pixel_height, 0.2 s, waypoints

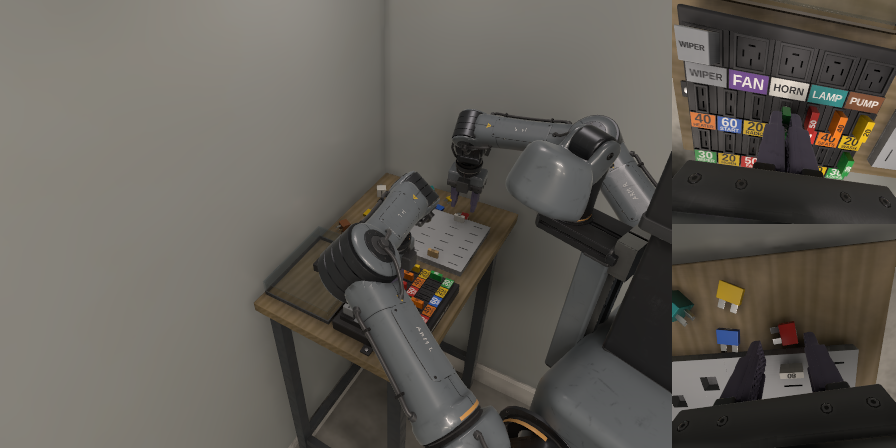R 303 894 1135, 2 100 9, 87 3 -49, 44. L 79 864 808, 0 100 0, 57 0 82, 8. Base. Camera 948, -4 64 77, 100 7 0

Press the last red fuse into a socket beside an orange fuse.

R463206040 L394284082500500500492 B500500500
